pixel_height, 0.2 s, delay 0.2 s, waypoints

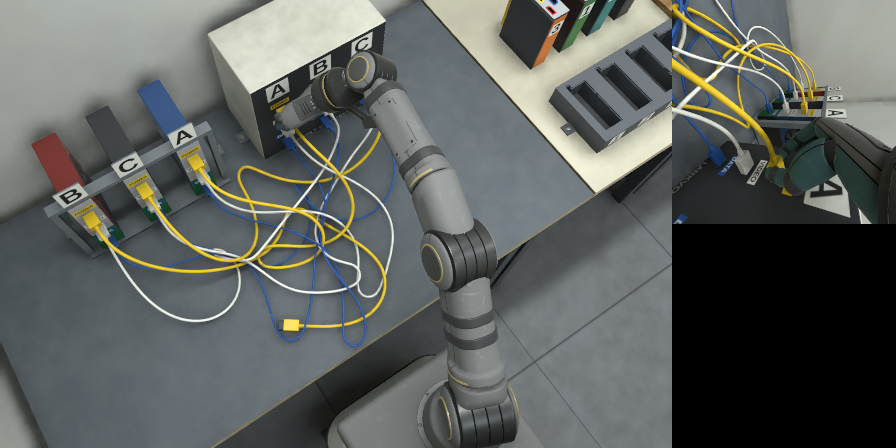R -90 976 612, -31 82 48, -84 -1 -54, 7, tips 15 25 103, 13 52 105, 5 37 53. Base. Camera 1127, 0 92 38, 100 0 0

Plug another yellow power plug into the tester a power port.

R287115149501501500493t502531484i506468482m500500500 B500500500
